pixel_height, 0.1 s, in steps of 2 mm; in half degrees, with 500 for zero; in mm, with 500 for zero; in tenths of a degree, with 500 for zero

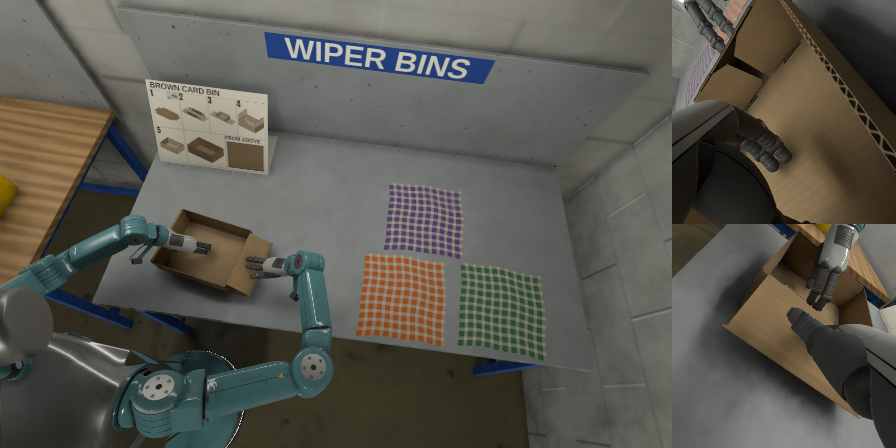R -142 1106 350, -4 100 -6, -91 -1 42, 29, tips 55 104 75, 26 141 100, 5 155 100. L -429 1138 458, 1 97 24, -100 -2 10, 61, tips 15 -8 124, 20 -83 125, 4 -85 125. Base. Camera 1978, 4 90 44, 100 -5 0

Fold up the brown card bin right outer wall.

R272277434499499499501t500500500i500503495m501500500 L193249416500500502502t500500500i500497501m500500500 B500500500
